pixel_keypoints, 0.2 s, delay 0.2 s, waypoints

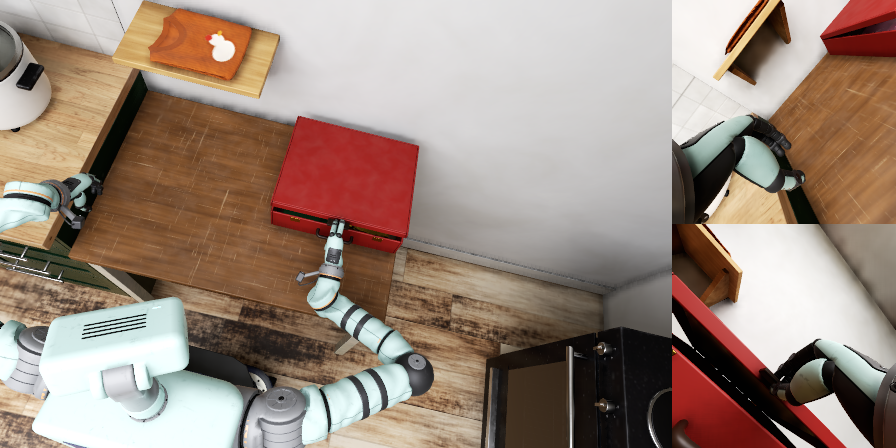R 3 5 1193, 14 -65 74, 20 -72 -67, 3, tips 12 32 104, 18 48 105, 3 49 105. L -568 -57 1031, -13 38 92, -23 89 -40, 32, tips 13 -17 104, 18 -62 105, 3 -61 105. Base. Camera 2036, 12 -38 -92

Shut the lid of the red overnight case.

R493551508498507505499502509t501511496i500495497m500498498 L235425500252478499264446502t500500500i500500500m500500500 B500500500
